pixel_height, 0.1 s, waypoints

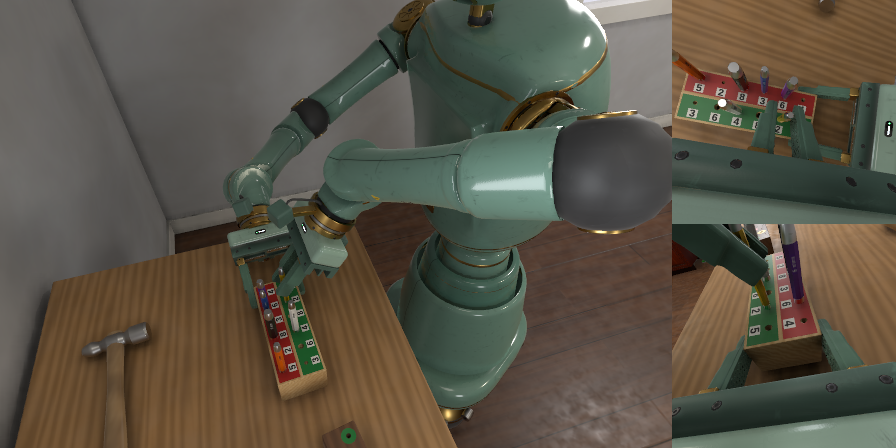R -120 587 436, 30 39 -87, -95 0 -32, 70. L -99 518 406, -55 81 -19, -32 0 95, 16. Camera 620, -3 70 71, 100 4 0

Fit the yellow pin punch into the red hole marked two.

R276293033500500500490 L282281102500500500484
